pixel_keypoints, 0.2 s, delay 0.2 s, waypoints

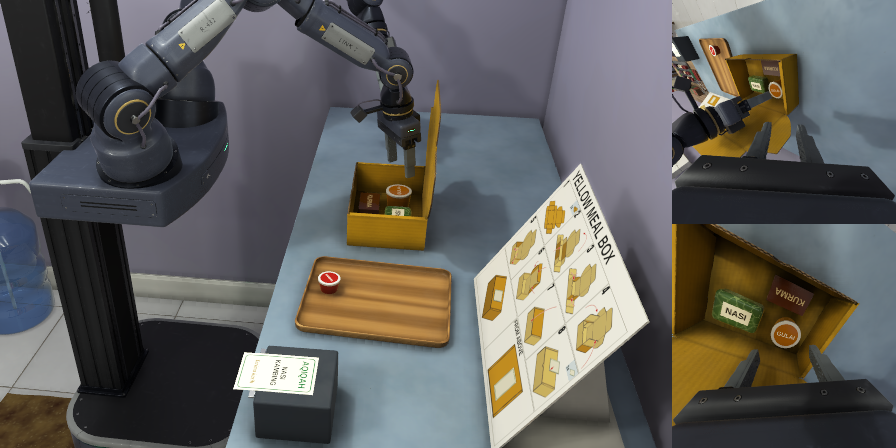R 142 -132 1502, 11 81 57, -40 -49 77, 70. L 117 -313 1592, 21 97 -10, 27 4 96, 35. Base. Camera 1593, 2 -85 -53

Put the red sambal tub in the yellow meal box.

R535353412549446416530419416 L538226498551302500546294499 B501499500
